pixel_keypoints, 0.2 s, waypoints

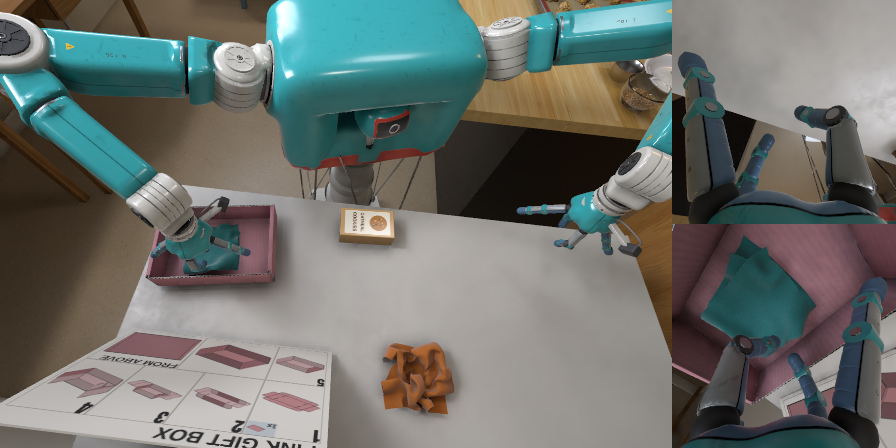R -282 67 689, -5 47 88, 5 88 -47, 17, tips 0 -15 123, 91 0 113, 0 15 123, -96 0 108. L 489 20 699, -5 46 89, -48 77 -42, 36, tips 0 25 123, 92 0 112, 0 -25 123, -96 0 109. Base. Camera 1488, 5 -46 -88

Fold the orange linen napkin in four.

R345499462368525470365554465t500500500i504500497m500500500r500500500 L766470500t500500500i504500496m500500500r500500500 B500500500
